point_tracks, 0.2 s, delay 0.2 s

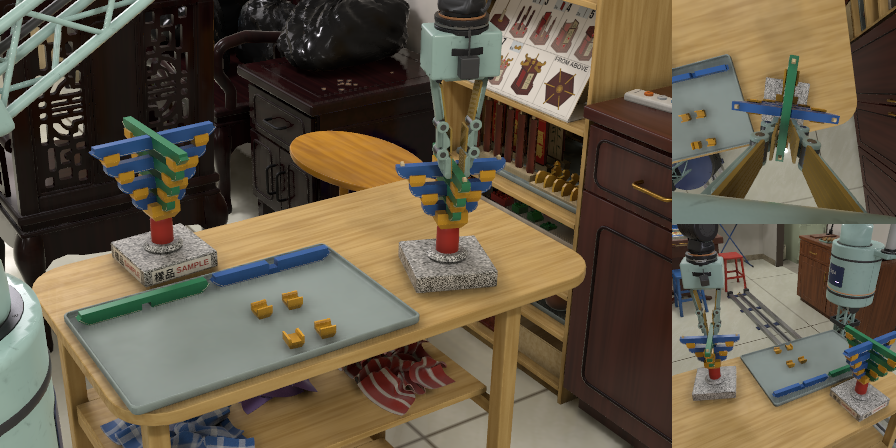R 208 -107 1836, 1 90 43, 99 -8 15, 19. Base. Camera 923, -1 -90 -43
0: (457.4, 95.6, 1.785)
1: (443.5, 162.2, 1.833)
2: (465.4, 160.6, 1.839)
base: (0.000, 0.000, 0.000)

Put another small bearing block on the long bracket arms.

0: (457.6, 92.0, 1.782)
1: (440.7, 158.9, 1.830)
2: (468.5, 157.0, 1.837)
